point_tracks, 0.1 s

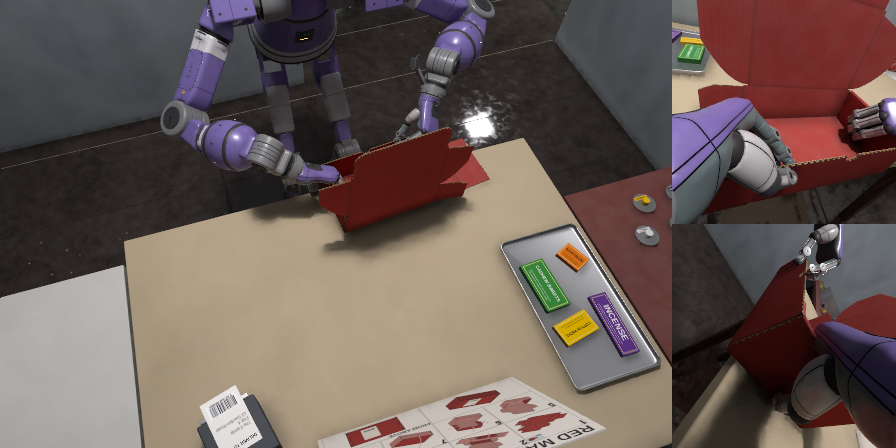R -8 -52 1281, 29 79 55, 93 -37 3, 5, tips 14 39 122, 20 58 124, 5 60 125, -13 63 121. L 161 -205 1312, -66 55 51, -34 -83 44, 0, tips 15 -37 124, 21 -49 124, 4 -50 125, -12 -51 121. Base. Camera 1889, -2 -52 -86
0: (316.7, 161.4, 1.216)
1: (327.0, 204.2, 1.281)
2: (336.4, 200.5, 1.282)
3: (0.014, 0.039, 0.122)
4: (0.020, 0.058, 0.124)
5: (0.005, 0.060, 0.125)
6: (-0.013, 0.063, 0.121)
10: (433.9, 111.6, 1.251)
11: (396.6, 139.6, 1.316)
12: (399.7, 145.5, 1.307)
13: (0.015, -0.037, 0.124)
14: (0.021, -0.049, 0.124)
15: (0.004, -0.050, 0.125)
16: (-0.012, -0.051, 0.121)
base: (0.000, 0.000, 0.000)

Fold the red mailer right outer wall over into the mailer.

0: (315.9, 165.0, 1.225)
1: (327.0, 207.1, 1.290)
2: (334.4, 204.1, 1.291)
3: (0.014, 0.041, 0.122)
4: (0.020, 0.057, 0.124)
5: (0.005, 0.059, 0.125)
6: (-0.012, 0.062, 0.121)
10: (434.1, 112.2, 1.250)
11: (396.7, 140.2, 1.316)
12: (399.8, 146.1, 1.307)
13: (0.017, -0.065, 0.112)
14: (0.019, -0.033, 0.116)
15: (0.005, -0.042, 0.120)
16: (-0.011, -0.048, 0.120)
